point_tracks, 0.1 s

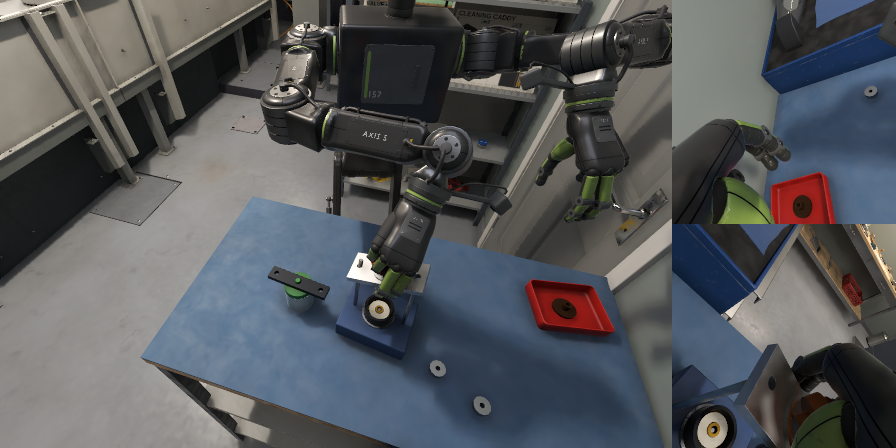R 88 91 546, -26 60 76, -35 67 -65, 37, tips 19 18 124, 23 69 124, 6 71 124, -10 43 56, -22 42 51. L 381 -48 552, -2 67 74, -20 -73 65, 74, tips 15 -2 124, 24 -91 126, 7 -91 126, -10 -40 66, -21 -39 59. Base. Camera 639, 2 -67 -74
0: (420.0, 236.5, 0.455)
1: (391.2, 263.8, 0.564)
2: (382.9, 290.0, 0.527)
3: (0.019, 0.018, 0.124)
4: (0.023, 0.069, 0.124)
5: (0.006, 0.071, 0.124)
6: (-0.010, 0.043, 0.056)
7: (-0.022, 0.042, 0.051)
10: (602.0, 134.0, 0.462)
11: (540.6, 177.8, 0.582)
12: (576.2, 214.7, 0.521)
13: (0.015, -0.002, 0.124)
14: (0.024, -0.091, 0.126)
15: (0.007, -0.091, 0.126)
16: (-0.010, -0.040, 0.066)
17: (-0.021, -0.039, 0.059)
base: (0.000, 0.000, 0.000)

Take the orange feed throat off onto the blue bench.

0: (423.7, 231.8, 0.447)
1: (392.8, 263.9, 0.551)
2: (386.7, 283.2, 0.524)
3: (0.020, 0.057, 0.111)
4: (0.022, 0.055, 0.120)
5: (0.005, 0.053, 0.117)
7: (-0.021, 0.041, 0.051)
10: (602.2, 133.5, 0.463)
11: (540.7, 177.4, 0.582)
12: (576.5, 214.4, 0.521)
15: (0.007, -0.092, 0.125)
base: (0.000, 0.000, 0.001)
